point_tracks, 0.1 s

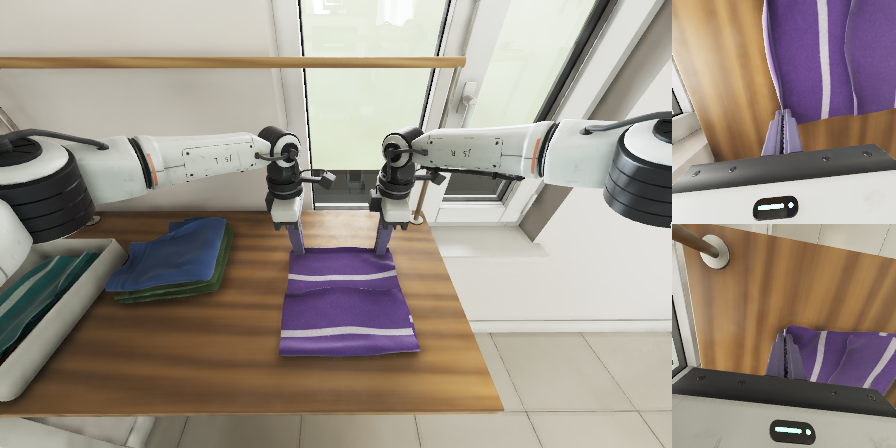R 107 57 617, -5 74 67, 1 67 -74, 3. L -90 58 617, 4 75 66, 1 66 -75, 3. Base. Head 0 42. Camera 470, 0 -74 -67
0: (388.4, 207.9, 0.537)
1: (378.5, 243.2, 0.626)
2: (379.8, 250.0, 0.609)
10: (290.1, 208.1, 0.537)
11: (297.5, 250.3, 0.608)
12: (298.5, 243.5, 0.625)
base: (0.000, 0.000, 0.000)
head: (0.000, 0.734)

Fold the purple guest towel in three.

0: (388.4, 209.1, 0.539)
1: (378.6, 244.7, 0.626)
2: (379.8, 250.7, 0.611)
10: (290.2, 209.0, 0.538)
11: (297.6, 250.8, 0.610)
12: (298.5, 244.7, 0.625)
head: (-0.002, 0.733)
